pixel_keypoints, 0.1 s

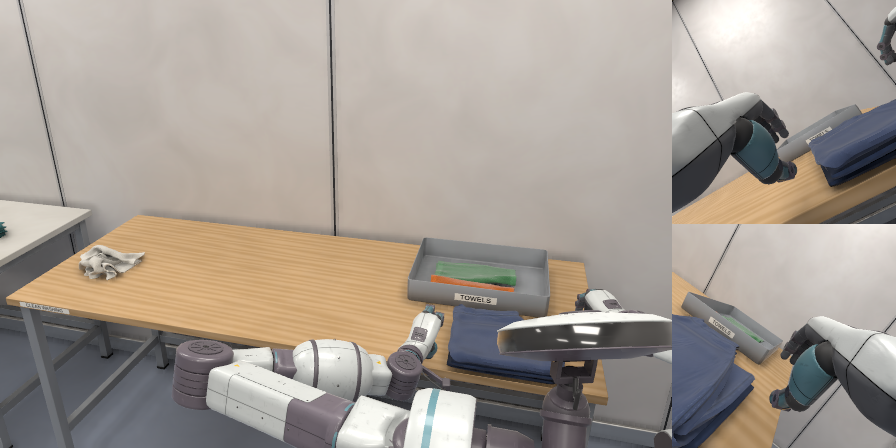R 658 260 1537, 3 53 85, 1 -85 53, 62, tips 21 17 153, 30 99 154, 6 99 154. L 258 295 1547, 30 26 92, -21 96 -21, 49, tips 21 -24 153, 30 -92 155, 6 -93 155. Base. Camera 1799, -2 -92 -40

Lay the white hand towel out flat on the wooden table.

R762615501749665501743626499t500502500i500499500m500499500 L591654503596682501599643503t500499500i500500500 B500500500
